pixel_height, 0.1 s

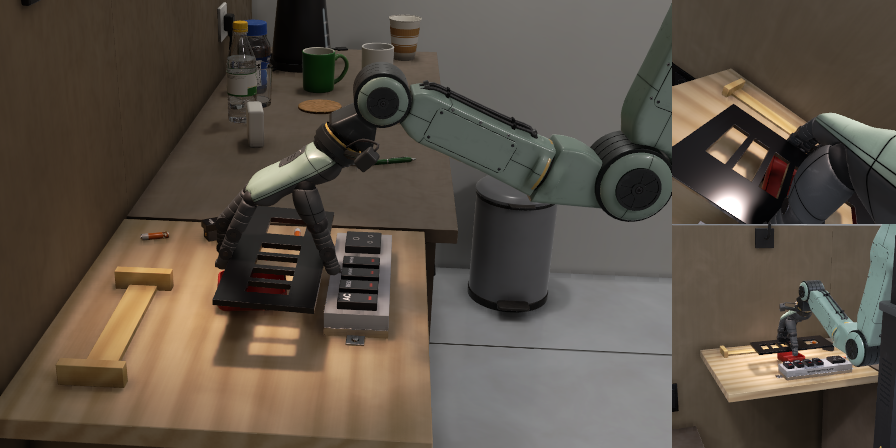R -70 550 1121, -4 100 -5, -100 -3 7, 115, tips 20 -18 146, 27 129 147, 5 121 150, -16 123 145. Base. Camera 625, 1 40 91, 100 -2 0

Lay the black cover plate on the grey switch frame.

R323254074500500498494t499514504i500492502m500497501r500496501 B500500500
